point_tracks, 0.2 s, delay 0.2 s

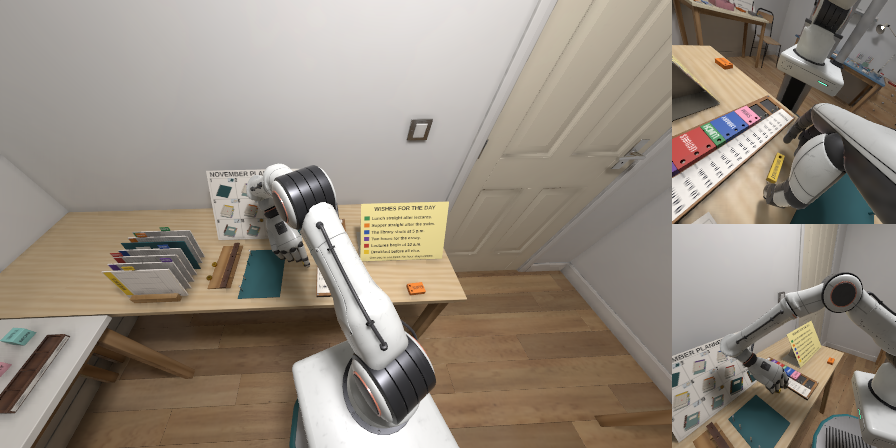R -132 115 893, 21 60 77, 39 67 -63, 57, tips 22 13 177, 22 121 178, 9 62 105, -14 57 93, -30 55 84. Base. Camera 782, 0 -69 -73
0: (290.7, 234.9, 0.801)
1: (298.9, 244.9, 0.918)
2: (304.6, 259.5, 0.869)
3: (0.022, 0.013, 0.177)
4: (0.022, 0.121, 0.178)
5: (0.009, 0.062, 0.105)
6: (-0.014, 0.057, 0.093)
7: (-0.030, 0.055, 0.084)
base: (0.000, 0.000, 0.000)

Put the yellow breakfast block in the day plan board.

0: (291.4, 239.2, 0.819)
1: (300.1, 250.8, 0.928)
2: (303.9, 260.9, 0.893)
3: (0.022, 0.027, 0.177)
4: (0.022, 0.106, 0.178)
6: (-0.014, 0.057, 0.094)
